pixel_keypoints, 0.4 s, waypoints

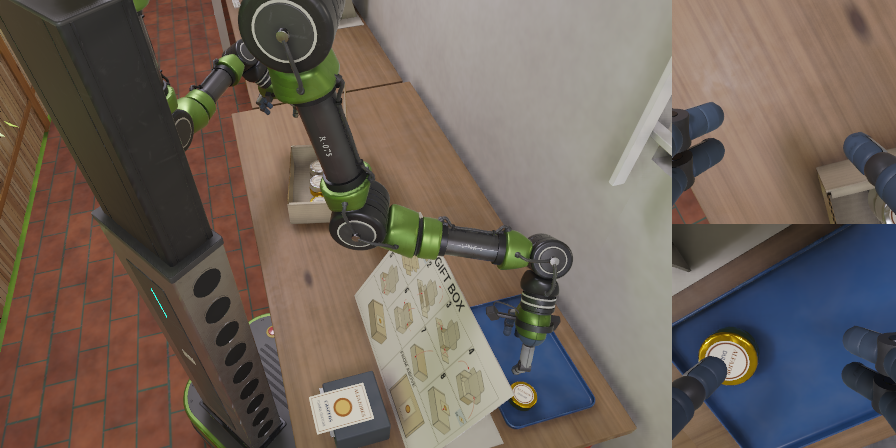R 368 257 1022, 0 66 75, 15 -74 65, 67, tips 0 -42 145, 12 42 147, -12 42 147. L -165 -345 1515, 10 36 93, 95 24 -20, 69, tips 0 44 145, 12 -43 147, -12 -42 147. Base. Camera 1052, -4 -67 -74

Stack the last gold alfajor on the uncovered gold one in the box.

R709681455690758456690693461t500500500i500500500m500500500 L437294500461334499431326500t500500500i500499500m500499500 B500500500
